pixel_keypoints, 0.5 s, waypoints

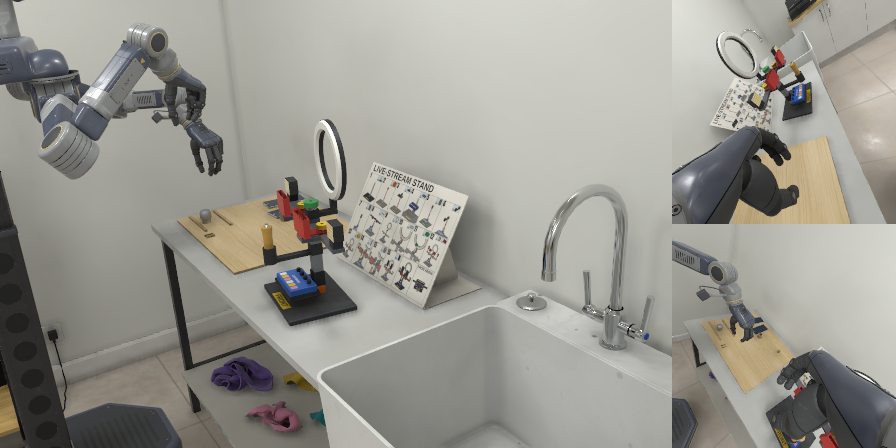R -371 -259 1688, -6 89 45, 56 -34 75, 35, tips 15 22 124, 23 71 126, 7 72 126, -10 41 66, -21 39 60. L -383 -161 2057, 8 93 35, -76 -17 62, 35, tips 15 -21 124, 24 -71 125, 6 -72 125, -10 -40 66, -22 -39 60. Base. Camera 828, -8 -93 -36

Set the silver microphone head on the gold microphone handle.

R347268500339345498357337501t500500500i500500500m500500500r500500499l500500500 L365371531362426530379429530t500508500i500491500m500491500r500500500l500500500 B500500500
